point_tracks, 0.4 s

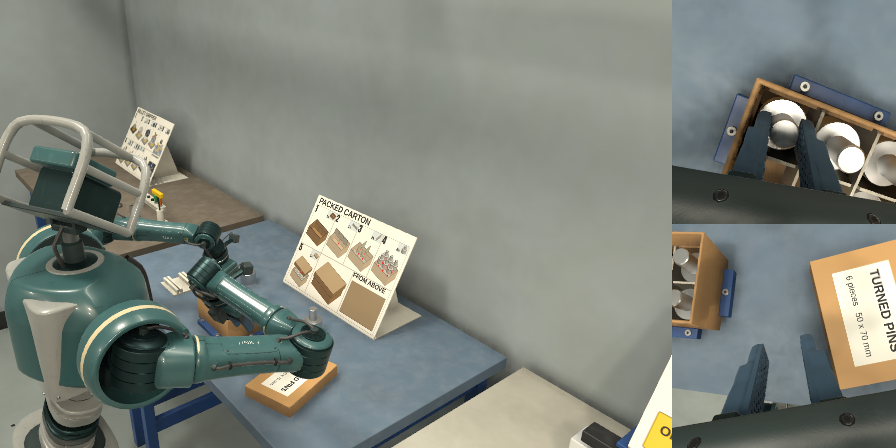R -223 239 1468, 28 63 73, 82 24 -52, 29. L -303 194 1768, 20 79 59, 73 28 -62, 23. Base. Camera 958, 1 -92 -40
0: (221.3, 295.8, 1.380)
1: (234.5, 319.5, 1.481)
2: (249.7, 326.2, 1.455)
10: (217.2, 259.1, 1.698)
11: (234.9, 293.0, 1.754)
12: (225.5, 287.8, 1.781)
base: (0.000, 0.000, 0.000)

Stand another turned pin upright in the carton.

0: (221.4, 296.0, 1.381)
1: (234.5, 319.7, 1.481)
2: (249.8, 326.4, 1.455)
10: (217.2, 258.3, 1.698)
11: (233.8, 291.8, 1.757)
12: (226.6, 287.8, 1.778)
